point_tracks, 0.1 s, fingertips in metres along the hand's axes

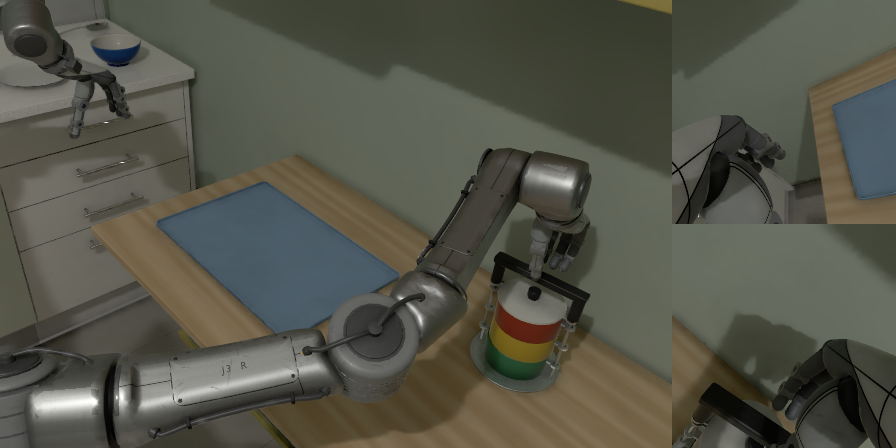R 341 66 1028, -6 82 56, 65 -39 65, 33, tips 14 24 134, 24 73 136, 6 73 136, -11 73 132. L -465 -203 1235, -7 82 56, -45 48 -76, 104, tips 9 10 133, 25 -112 135, 6 -113 135, -11 -113 131. Base. Camera 830, 7 -82 -56
0: (561.4, 201.6, 0.961)
1: (534.9, 270.1, 1.011)
2: (548.9, 256.2, 1.045)
3 thumb: (0.014, 0.024, 0.134)
4 index: (0.024, 0.073, 0.136)
5 middle: (0.006, 0.073, 0.136)
6 ring: (-0.011, 0.073, 0.132)
10: (90.8, 61.9, 1.168)
11: (76.2, 132.1, 1.188)
12: (122.0, 110.0, 1.282)
13 thumb: (0.009, 0.010, 0.133)
14 index: (0.025, -0.112, 0.135)
15 middle: (0.006, -0.113, 0.135)
16 ring: (-0.011, -0.113, 0.131)
base: (0.000, 0.000, 0.000)

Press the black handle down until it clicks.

0: (561.6, 201.3, 0.960)
1: (535.6, 269.3, 1.012)
2: (548.6, 256.4, 1.044)
3 thumb: (0.015, 0.028, 0.134)
5 middle: (0.007, 0.073, 0.135)
6 ring: (-0.011, 0.074, 0.132)
10: (90.6, 61.8, 1.168)
11: (76.0, 132.1, 1.188)
12: (121.8, 110.0, 1.282)
